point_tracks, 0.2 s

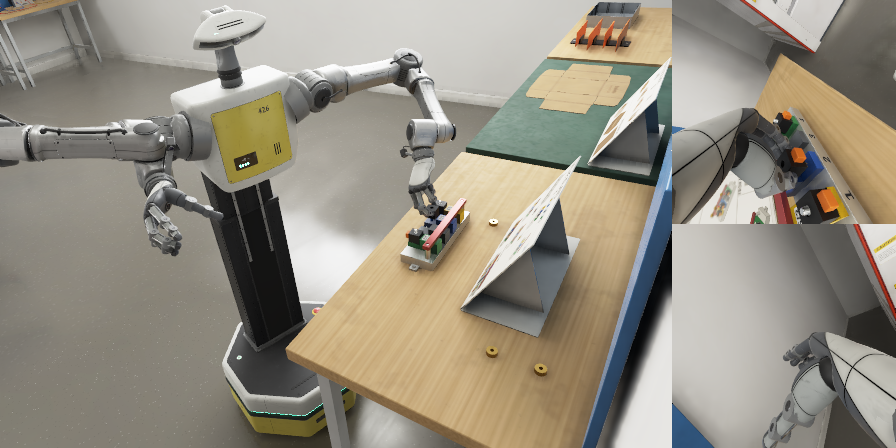R -263 2 933, 87 43 -24, -43 41 -80, 104, tips 9 -10 133, 25 112 135, 7 113 135, -11 113 131. L 285 -46 1482, 48 83 29, 52 -54 66, 25, tips 15 -29 134, 26 -70 135, 7 -71 135, -11 -47 60. Base. Camera 935, -11 -81 -57
0: (147.0, 197.5, 0.962)
1: (216.5, 211.1, 0.983)
2: (173.5, 238.4, 0.883)
3: (0.009, -0.010, 0.133)
4: (0.025, 0.112, 0.135)
5: (0.007, 0.113, 0.135)
6: (-0.011, 0.113, 0.131)
10: (412.6, 173.6, 1.447)
11: (432.8, 203.9, 1.497)
12: (426.9, 211.6, 1.467)
13: (0.015, -0.029, 0.134)
14: (0.026, -0.070, 0.135)
15: (0.007, -0.071, 0.135)
16: (-0.011, -0.047, 0.060)
base: (0.000, 0.000, 0.000)

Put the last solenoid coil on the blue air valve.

0: (147.1, 197.5, 0.962)
1: (216.6, 211.2, 0.983)
2: (173.5, 238.4, 0.883)
10: (412.7, 175.3, 1.451)
11: (432.1, 206.7, 1.496)
12: (428.2, 211.9, 1.476)
13: (0.018, -0.051, 0.128)
14: (0.024, -0.061, 0.133)
15: (0.006, -0.061, 0.132)
16: (-0.011, -0.046, 0.060)
